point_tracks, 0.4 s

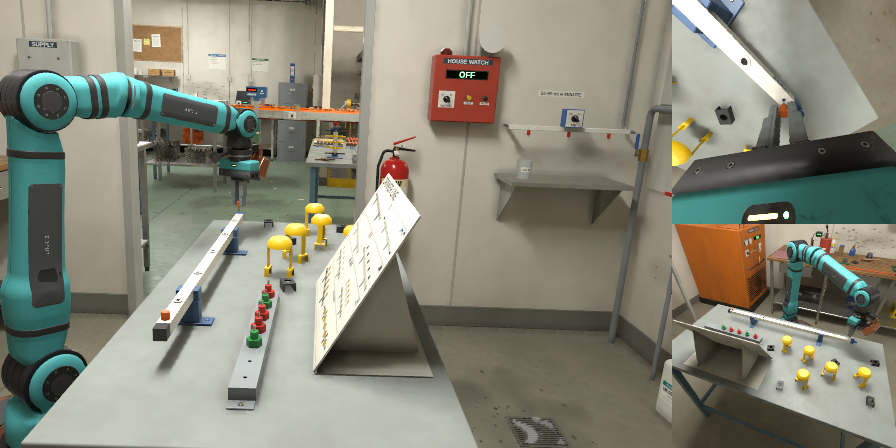R -280 -66 1618, -4 97 24, -87 -15 46, 12. Camera 446, 4 -97 -24
0: (238.3, 158.9, 1.589)
1: (242.7, 201.0, 1.611)
2: (233.9, 199.5, 1.625)

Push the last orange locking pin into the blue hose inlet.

0: (237.2, 164.5, 1.589)
1: (240.7, 206.1, 1.615)
2: (235.1, 205.2, 1.625)
